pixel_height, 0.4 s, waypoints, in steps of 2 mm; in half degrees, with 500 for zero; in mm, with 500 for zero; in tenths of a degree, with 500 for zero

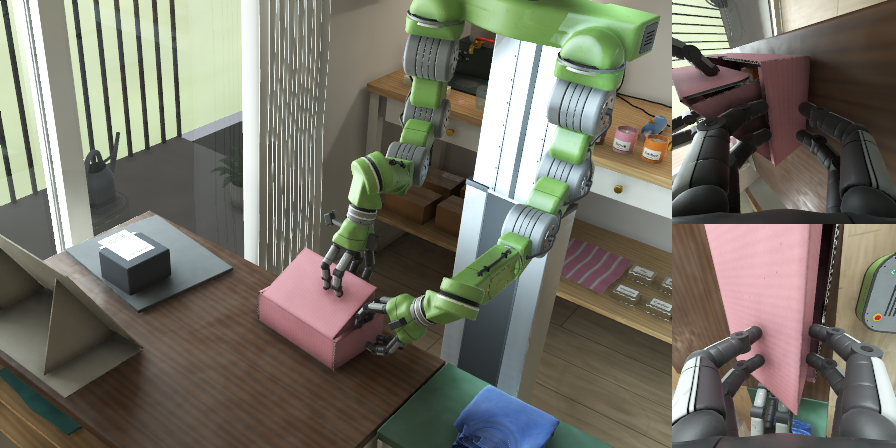R 64 970 1375, -19 96 -22, 65 29 70, 49, tips 18 -31 145, 18 34 146, -18 33 146, -18 -32 145. L 123 1019 1286, -59 68 44, 45 72 -52, 31, tips 18 23 146, 18 -25 147, -18 -22 146, -18 23 147. Base. Camera 1968, 3 51 86, 100 -5 0

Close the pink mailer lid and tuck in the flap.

R345289490506500495504t500496502i500500500m500500500r500498502 L370333470498500500486i500515497m500501500r500501500 B500500500
